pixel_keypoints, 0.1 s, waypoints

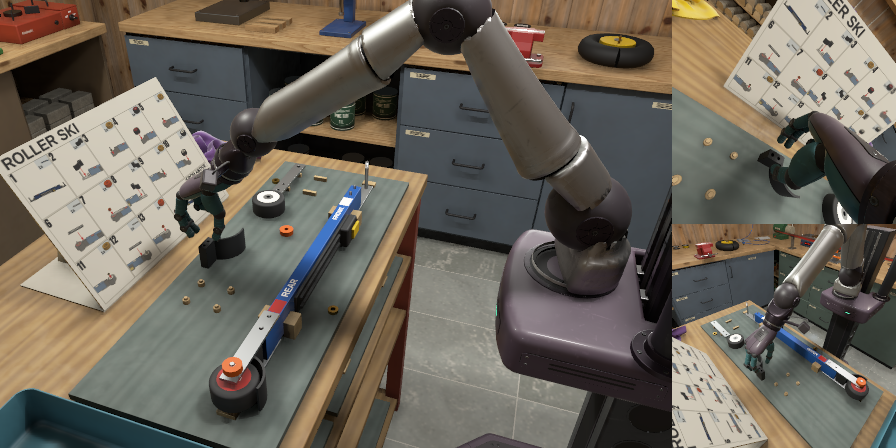R -239 13 1035, 0 83 56, -93 -20 30, 33, tips 15 23 124, 23 71 125, 6 71 125, -10 41 66, -21 39 60. Base. Camera 676, 1 -83 -55

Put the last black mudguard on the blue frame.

R359423508380513508357506506t500500500i501500501m500500500r500500500l501500498 B500500500
